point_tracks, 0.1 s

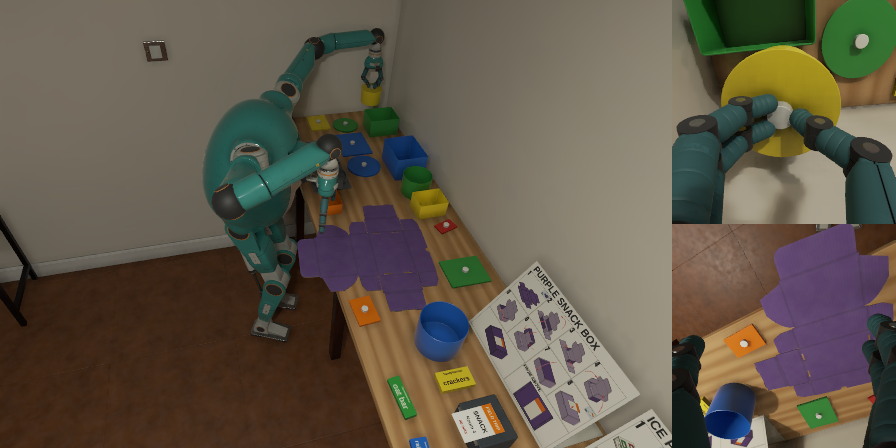R -30 -37 1392, -5 72 69, 14 -68 72, 126, tips 0 -75 146, 12 74 147, -12 74 147. L 173 -678 2231, -5 72 70, -99 5 -12, 10, tips 0 13 144, 12 -13 146, -12 -14 146. Base. Camera 1241, 5 -72 -69
0: (326.4, 179.8, 1.309)
1: (321.1, 227.4, 1.340)
2: (328.6, 195.5, 1.445)
3: (0.000, -0.075, 0.146)
4: (0.012, 0.074, 0.147)
5: (-0.012, 0.074, 0.147)
10: (373.1, 60.0, 2.147)
11: (367.5, 83.8, 2.229)
12: (373.5, 83.7, 2.232)
13: (0.000, 0.013, 0.144)
14: (0.012, -0.013, 0.146)
15: (-0.012, -0.014, 0.146)
base: (0.000, 0.000, 0.000)

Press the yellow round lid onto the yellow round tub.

0: (326.5, 179.9, 1.309)
1: (321.1, 227.4, 1.340)
2: (328.6, 195.5, 1.445)
10: (375.4, 61.7, 2.125)
11: (370.7, 85.5, 2.209)
12: (374.9, 85.8, 2.209)
13: (0.000, -0.009, 0.132)
14: (0.012, 0.004, 0.138)
15: (-0.012, 0.004, 0.138)
